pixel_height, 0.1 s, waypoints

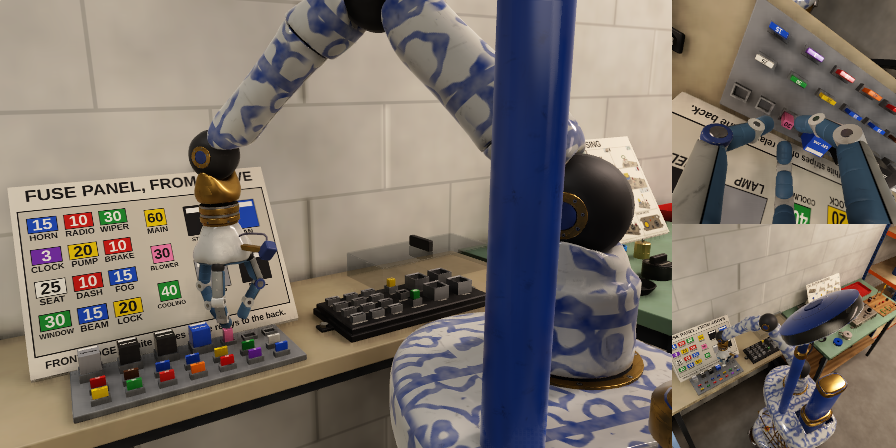R -179 316 765, 1 100 1, -88 1 -48, 26, tips 0 -21 146, 19 11 146, -18 11 146. Base. Camera 376, -1 22 97, 100 3 0

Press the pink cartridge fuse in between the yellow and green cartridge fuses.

R229322044499501501490t500506499i493496498m507496498 B500500500
